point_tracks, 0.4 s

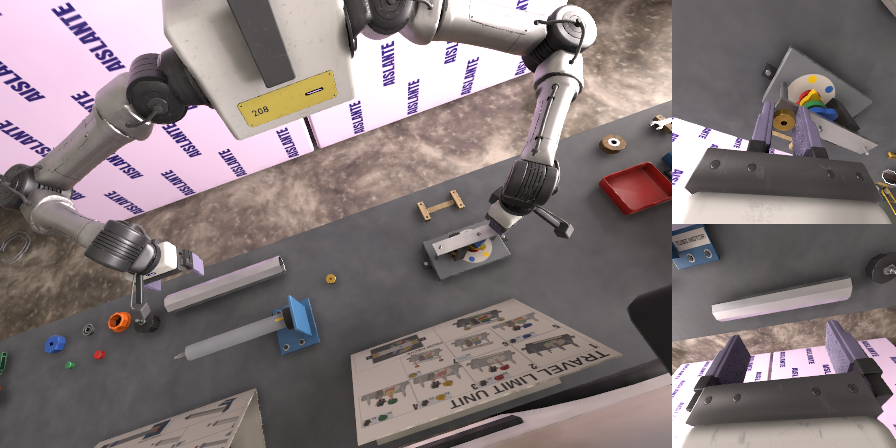R -359 114 725, 18 43 89, -94 33 3, 94. L 391 -3 753, 18 43 89, -79 60 -13, 25. Base. Camera 851, -18 -43 -89
0: (137.9, 255.4, 0.619)
1: (199.6, 265.2, 0.724)
2: (152.7, 281.9, 0.727)
10: (518.8, 196.0, 0.647)
11: (494.9, 227.5, 0.750)
12: (508.9, 216.0, 0.756)
base: (0.000, 0.000, 0.000)

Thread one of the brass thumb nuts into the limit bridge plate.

0: (137.8, 255.4, 0.619)
1: (199.5, 265.2, 0.724)
2: (152.6, 281.9, 0.727)
10: (518.5, 196.1, 0.647)
11: (497.2, 221.0, 0.757)
12: (506.5, 222.9, 0.751)
